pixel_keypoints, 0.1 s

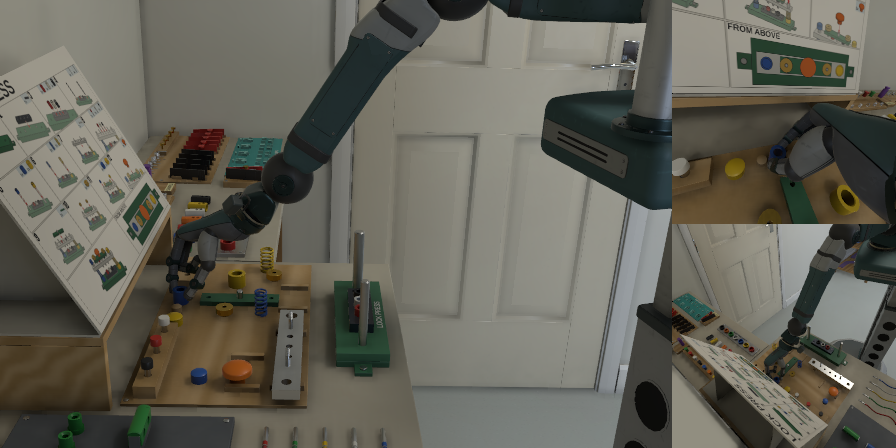R -234 97 1171, -32 95 -2, -78 -25 57, 9, tips 15 30 124, 15 63 125, 6 44 71. Base. Camera 558, 3 -93 -37

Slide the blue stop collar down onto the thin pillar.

R374450487353566489344560484t501513496i502488496m500500497 B500500500
